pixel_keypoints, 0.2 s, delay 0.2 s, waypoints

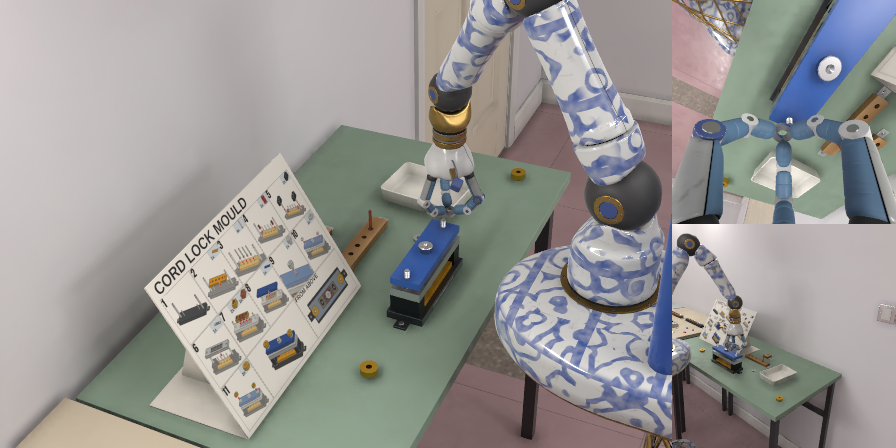R 208 -24 1894, 5 82 57, -89 -22 39, 18, tips 0 -19 132, 14 8 132, -14 8 132. Base. Camera 1209, -5 -82 -57

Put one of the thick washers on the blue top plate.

R605393502611477503599474500t500502499i497497498m504498498 B500500500
